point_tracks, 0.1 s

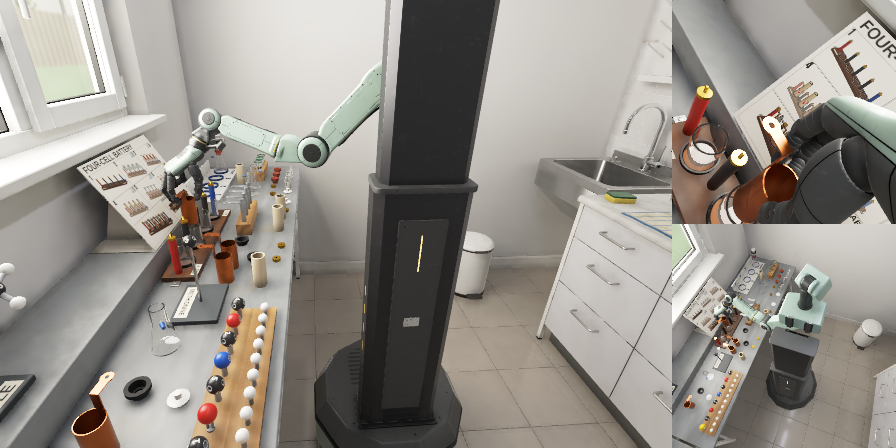R -488 -86 1157, -1 90 44, -82 24 -51, 40, tips 20 25 149, 31 83 150, 8 85 150, -14 52 68. Base. Camera 627, 1 -90 -44
0: (178.9, 160.8, 1.105)
1: (195.0, 194.8, 1.173)
2: (175.9, 198.5, 1.142)
3: (0.020, 0.025, 0.149)
4: (0.031, 0.083, 0.150)
5: (0.008, 0.085, 0.150)
6: (-0.014, 0.052, 0.068)
base: (0.000, 0.000, 0.000)

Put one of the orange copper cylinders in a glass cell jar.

0: (179.1, 166.2, 1.110)
1: (193.1, 200.0, 1.176)
2: (178.8, 203.0, 1.152)
3: (0.023, 0.049, 0.144)
4: (0.030, 0.070, 0.147)
5: (0.008, 0.074, 0.146)
